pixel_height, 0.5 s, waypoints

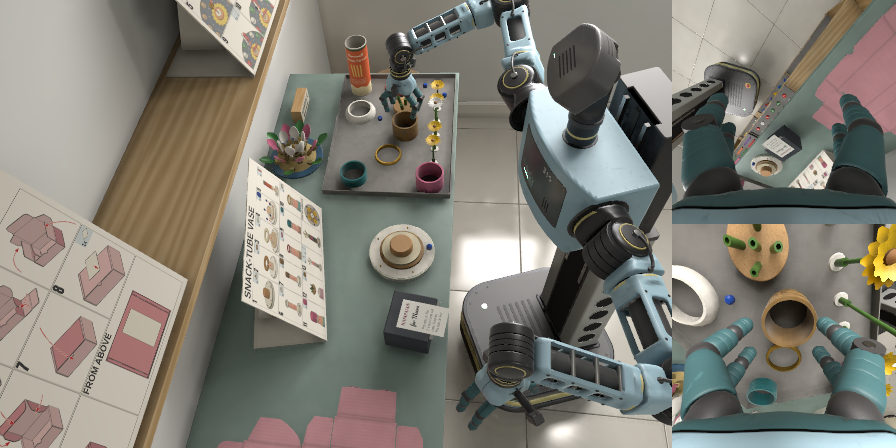R 30 1253 1287, -1 100 0, 88 1 -47, 65, tips 19 -40 131, 19 42 131, -19 42 132, -19 -41 131. L 148 1065 333, 0 100 0, -89 0 -46, 112, tips 19 66 131, 19 -66 131, -19 -66 131, -19 66 131. Base. Camera 1362, -11 81 57, 99 14 0

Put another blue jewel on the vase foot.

R394105105499583500462t500518500i500479500m500479500r500519500 L497397297500501501500 B500500500
